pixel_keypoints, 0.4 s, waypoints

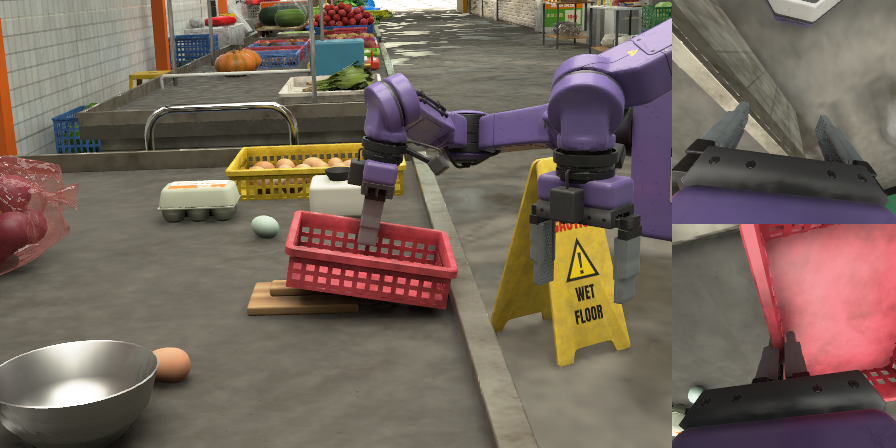R 49 18 1478, -17 95 25, -3 24 -97, 10. L 281 65 1078, 4 97 24, 69 15 -71, 94. Camera 1155, -4 -97 -24

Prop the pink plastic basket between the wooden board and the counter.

R545414502531522499531527505 L746430500
